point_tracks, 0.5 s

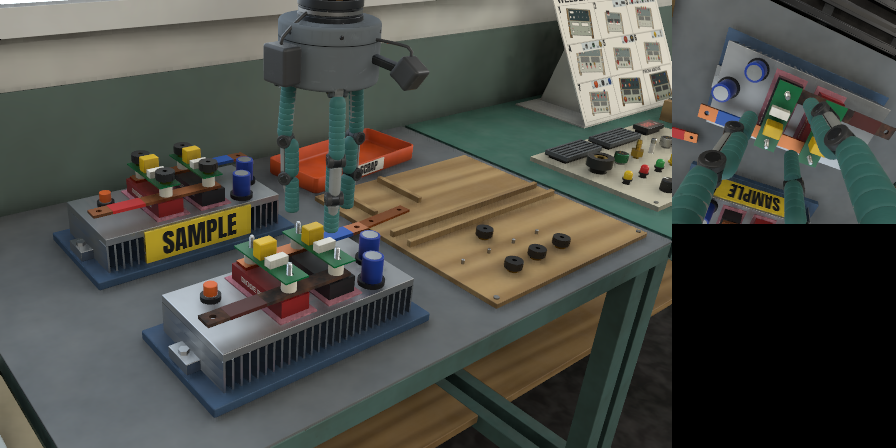R -14 -21 778, -4 89 45, 24 44 -86, 56. Camera 494, 6 -89 -45
0: (326.4, 95.7, 0.725)
1: (314.9, 189.4, 0.811)
2: (330.8, 218.7, 0.746)

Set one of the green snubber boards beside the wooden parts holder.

0: (264.2, 136.3, 0.711)
1: (261.0, 227.6, 0.797)
2: (265.8, 260.8, 0.730)
